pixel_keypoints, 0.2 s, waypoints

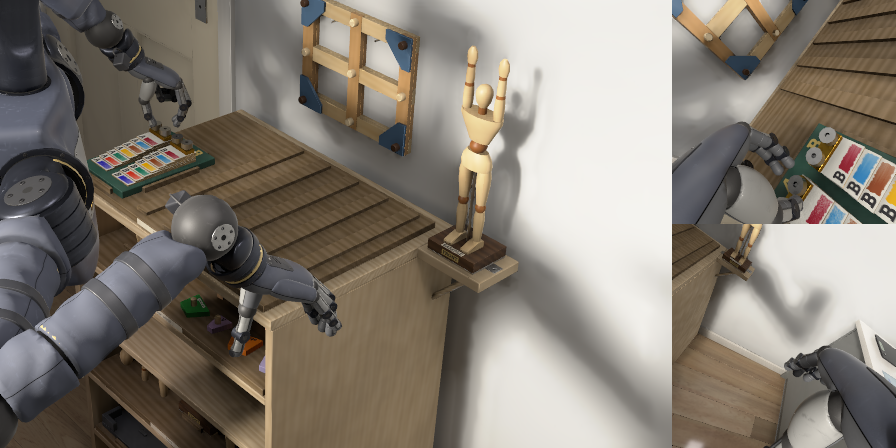R -72 135 1395, -3 85 53, 84 -26 48, 96, tips 15 -12 123, 21 106 124, 4 106 125, -13 107 122, -28 104 102. L -343 -209 2242, -4 85 52, -96 12 -26, 30, tips 15 -24 124, 24 -69 126, 6 -70 125, -10 -40 66, -22 -39 59. Base. Camera 1109, 4 -85 -53

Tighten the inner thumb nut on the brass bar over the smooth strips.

R443541500401683500481640500 L335266491331355486343343496t500500500i499500500m500500500l500500500 B501500500
